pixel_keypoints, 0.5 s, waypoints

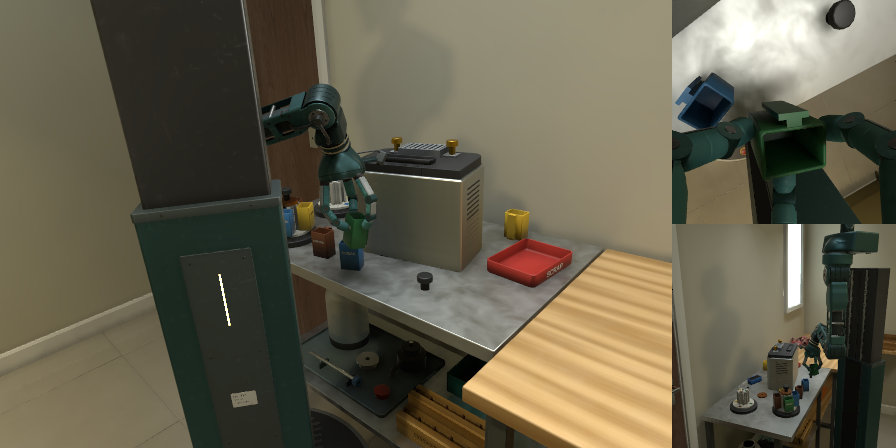R 32 -1 935, 19 97 13, -20 16 -96, 40, tips 0 -33 152, 31 18 152, -13 8 149. Base. Camera 470, -9 -93 -36

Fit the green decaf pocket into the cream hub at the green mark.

R483344607486425595482425615t500511497i485492496m505497498 B500500500
